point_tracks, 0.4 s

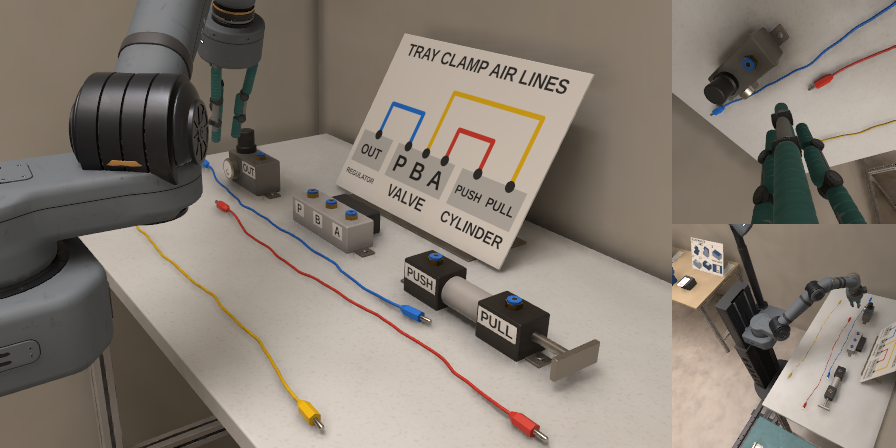R -190 -161 1275, -17 76 62, 57 59 -57, 28. Camera 1334, 0 -92 -39
0: (227.6, 63.7, 1.200)
1: (215.3, 120.1, 1.289)
2: (229.0, 134.7, 1.262)

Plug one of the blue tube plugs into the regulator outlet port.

0: (216.8, 78.3, 1.276)
1: (205.1, 122.3, 1.376)
2: (215.6, 139.7, 1.352)
